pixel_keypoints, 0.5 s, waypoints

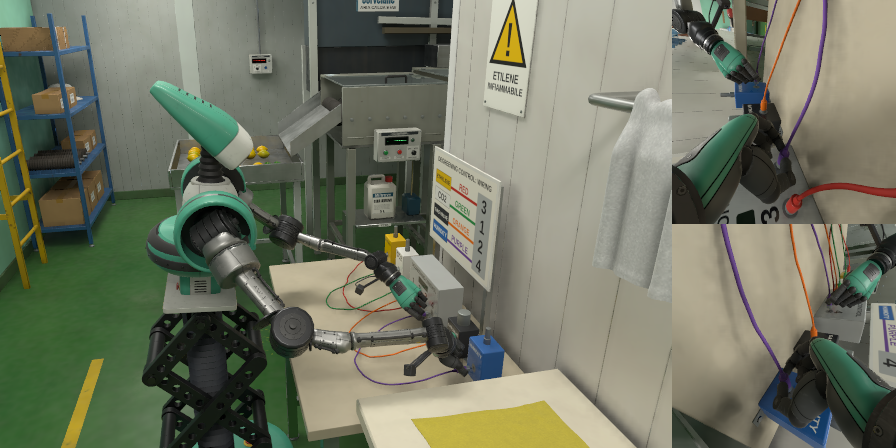R 325 380 1380, 69 67 27, -24 -15 96, 3, tips 17 34 106, 18 59 108, 7 45 62, -10 43 55, -22 43 50. L 264 282 1642, 68 63 37, -18 -35 92, 3, tips 18 -33 107, 18 -58 108, 7 -45 62, -10 -44 55, -23 -42 50. Base. Camera 879, -1 -94 -35

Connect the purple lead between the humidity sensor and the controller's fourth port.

R598674501628718504626715498t501510494i502489493m500500500r500499501l500500500 L563600500586632498588636503t501489494i502512493m500500501r500500500l500500500 B500500500
